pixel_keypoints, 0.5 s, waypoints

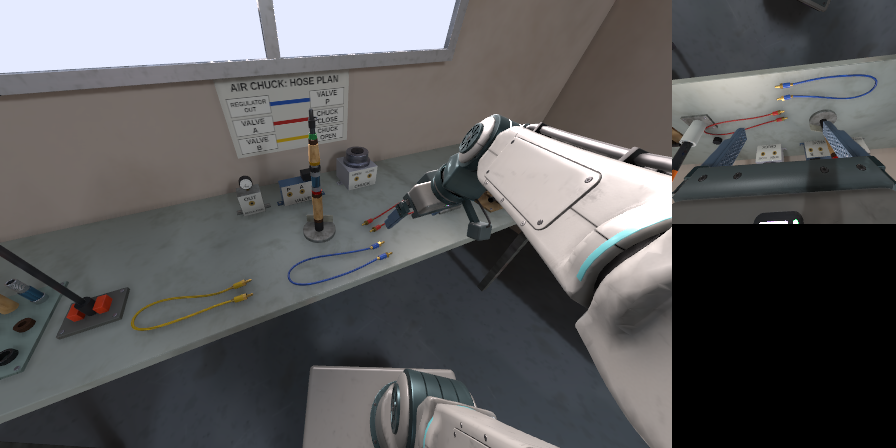R 172 -18 499, -17 35 92, -93 25 -27, 110. Base. Camera 540, 0 -73 -68

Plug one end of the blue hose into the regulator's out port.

R570460623570496559550492642 B500500500
